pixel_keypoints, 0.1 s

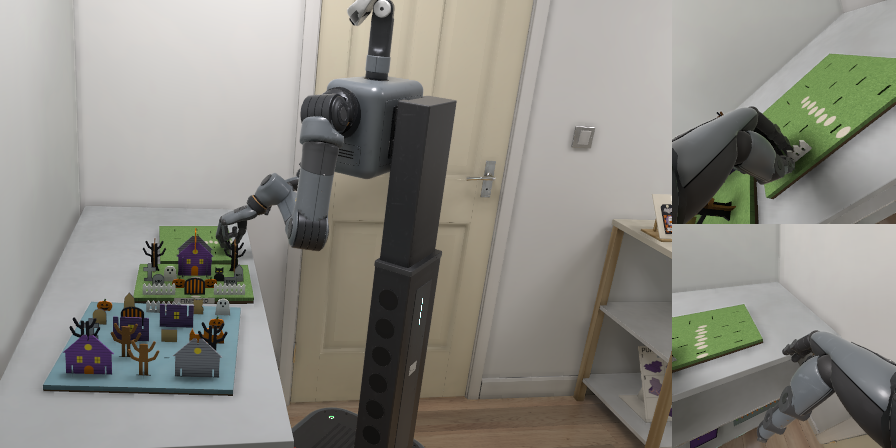R -200 -43 2242, -26 94 -21, -86 -13 49, 96, tips 17 -13 122, 29 106 123, 6 107 125, -18 107 121. L -316 61 2008, -17 94 29, 97 10 23, 2, tips 17 -37 123, 24 -57 125, 6 -56 125, -14 -43 57. Base. Camera 764, 9 -94 -32

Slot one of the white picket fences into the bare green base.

R449430500454483500426476500t500500500 L399467498401525499387523497t500509500i501492500m500491500r500501505 B500500500
